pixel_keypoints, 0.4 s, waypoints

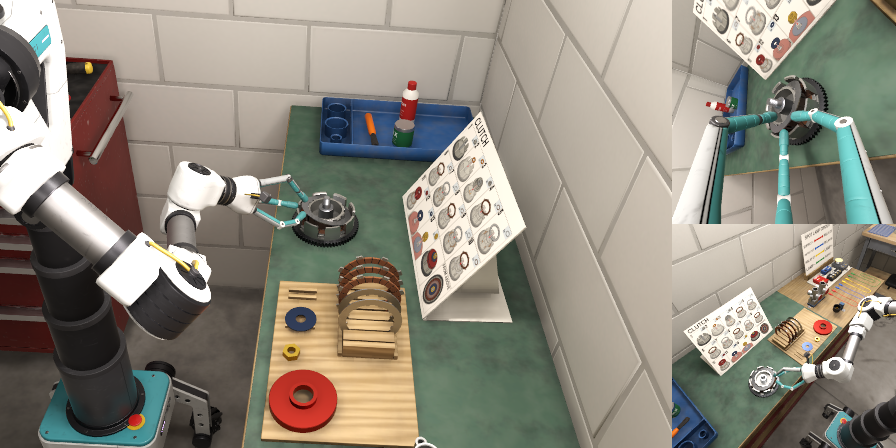R -84 -41 1429, 68 12 72, -50 80 33, 25, tips 0 -19 199, 17 9 200, -16 9 199. Base. Camera 977, 7 -76 -64

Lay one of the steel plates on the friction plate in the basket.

R433449505475456507463482505t500500500i500500500m500500500 B500500500
